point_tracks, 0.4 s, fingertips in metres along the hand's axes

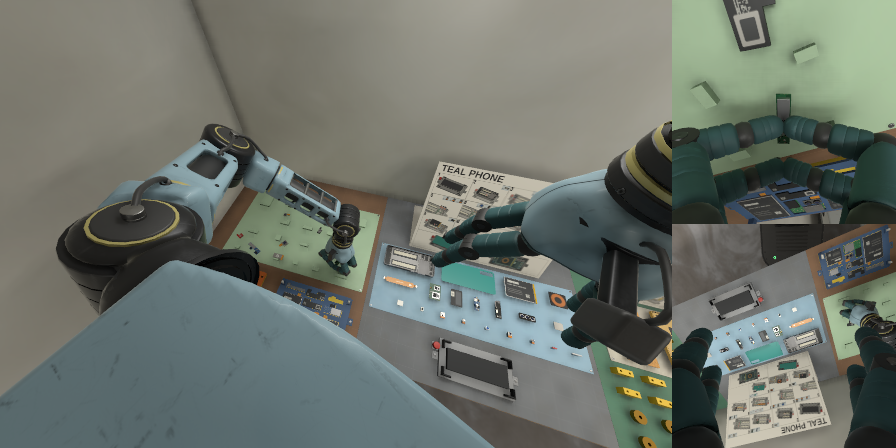R 180 59 235, 0 54 84, -80 -50 33, 112, tips 19 -66 131, 19 66 131, -19 66 131, -19 -66 131. L 1 135 736, -12 65 75, 77 54 -34, 0, tips 19 7 109, 19 -8 109, -19 -6 108, -19 6 108. Base. Camera 717, 0 -54 -84
0: (636.1, 211.6, 0.134)
1: (579.8, 319.2, 0.213)
2: (446.4, 245.3, 0.256)
3 thumb: (0.019, -0.066, 0.131)
4 index: (0.019, 0.066, 0.131)
5 middle: (-0.019, 0.066, 0.131)
6 ring: (-0.019, -0.066, 0.131)
10: (340.3, 243.1, 0.645)
11: (337.7, 266.0, 0.732)
12: (333.0, 262.3, 0.739)
13 thumb: (0.019, 0.007, 0.109)
14 index: (0.019, -0.008, 0.109)
15 middle: (-0.019, -0.006, 0.108)
16 ring: (-0.019, 0.006, 0.108)
base: (0.000, 0.000, 0.000)

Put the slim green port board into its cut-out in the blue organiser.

0: (637.0, 211.9, 0.134)
1: (580.1, 319.3, 0.213)
2: (446.7, 245.3, 0.256)
10: (339.0, 272.5, 0.601)
11: (331.4, 289.4, 0.695)
12: (331.0, 283.0, 0.705)
13 thumb: (0.019, 0.003, 0.106)
14 index: (0.019, -0.001, 0.103)
15 middle: (-0.019, -0.001, 0.105)
16 ring: (-0.019, 0.001, 0.104)
